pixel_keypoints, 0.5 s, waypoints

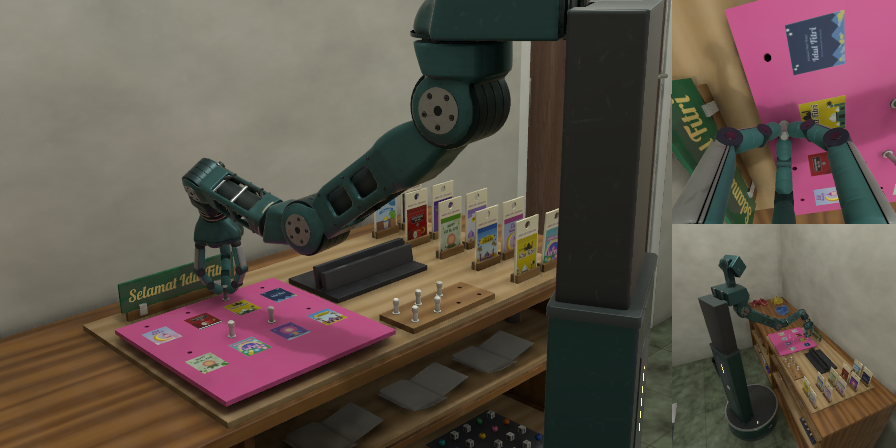R -217 120 1652, 6 95 31, -3 31 -95, 10, tips 0 -13 151, 12 7 151, -11 6 151. Base. Camera 676, -4 -95 -30

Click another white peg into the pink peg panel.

R405477494413558500408572489t500491501i507504501m491505501
